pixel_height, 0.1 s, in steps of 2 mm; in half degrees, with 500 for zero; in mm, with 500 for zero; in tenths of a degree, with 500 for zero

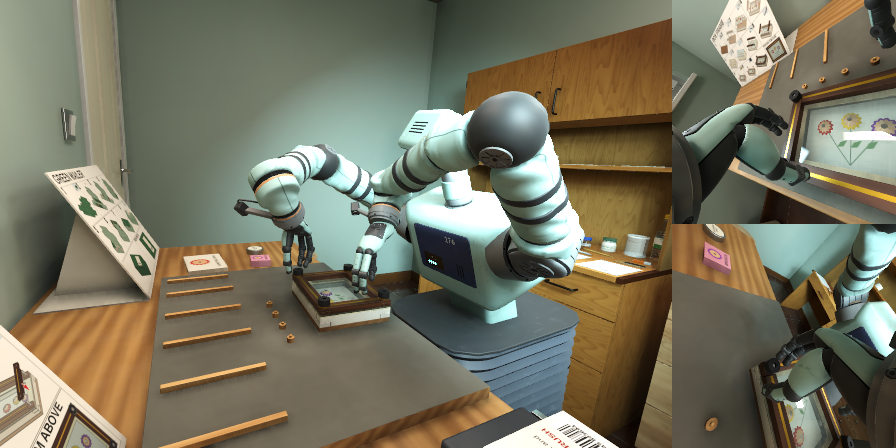R -73 221 673, 0 100 0, 47 0 88, 37, tips 13 12 104, 20 62 105, 5 62 105. L 69 223 595, 0 100 0, 38 0 93, 60, tips 12 -3 104, 20 -76 105, 5 -75 105. Base. Camera 1131, 1 19 98, 100 -5 0

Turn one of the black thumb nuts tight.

R297262456500468500490t500504500i500501500m500501500 L365281454500500500501t500501500i500500500m500500500 B500500500
